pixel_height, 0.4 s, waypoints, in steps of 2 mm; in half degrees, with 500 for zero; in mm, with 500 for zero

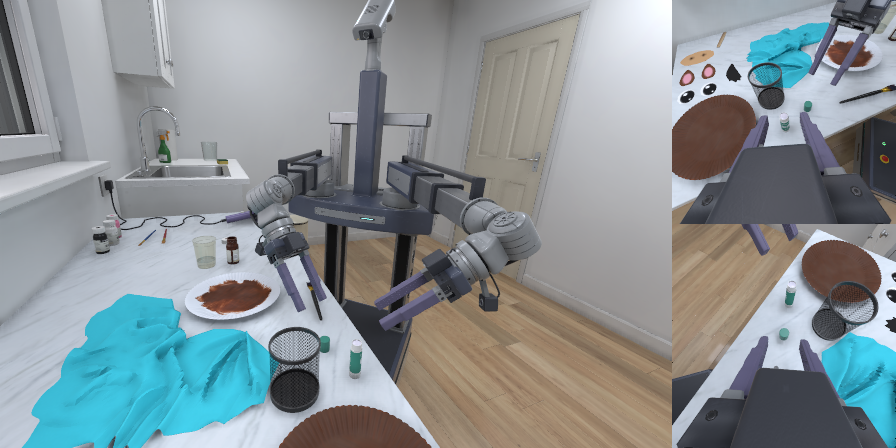R -39 328 533, 47 76 -45, -69 0 -72, 46. L 94 289 440, -80 60 -2, -2 0 100, 46. Camera 1180, 1 30 95, 100 -4 0

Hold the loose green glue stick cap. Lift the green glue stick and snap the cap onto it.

R309318404499500499500 L382333424500500502500
